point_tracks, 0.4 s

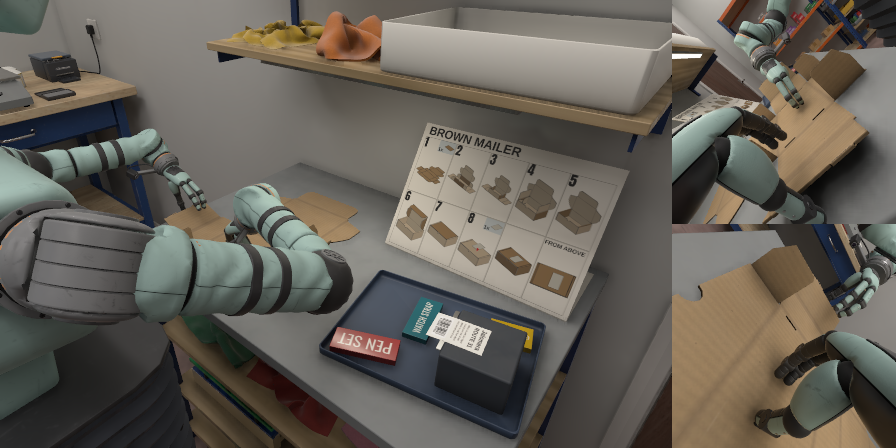R -213 68 1039, 12 77 63, -73 -37 58, 36, tips 12 14 104, 17 61 105, 3 64 105. L -377 -45 1173, 30 91 30, -74 3 68, 74, tips 12 4 105, 18 -83 105, 3 -83 105. Base. Camera 1415, -1 -85 -52
0: (229.0, 211.8, 0.963)
1: (250.3, 257.5, 1.023)
2: (235.4, 247.6, 1.055)
3: (0.012, 0.014, 0.104)
4: (0.017, 0.061, 0.105)
5: (0.003, 0.064, 0.105)
10: (171.1, 162.3, 1.137)
11: (180.9, 206.7, 1.205)
12: (199.7, 204.9, 1.141)
13: (0.012, 0.004, 0.105)
14: (0.018, -0.083, 0.105)
15: (0.003, -0.083, 0.105)
base: (0.000, 0.000, 0.000)

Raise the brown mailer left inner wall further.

0: (230.1, 217.2, 0.970)
1: (251.7, 262.5, 1.029)
2: (236.6, 252.7, 1.062)
3: (0.014, 0.017, 0.105)
4: (0.020, 0.070, 0.107)
5: (0.004, 0.064, 0.105)
10: (172.2, 163.7, 1.140)
11: (182.6, 208.2, 1.207)
12: (201.2, 205.7, 1.142)
base: (0.000, 0.000, 0.001)
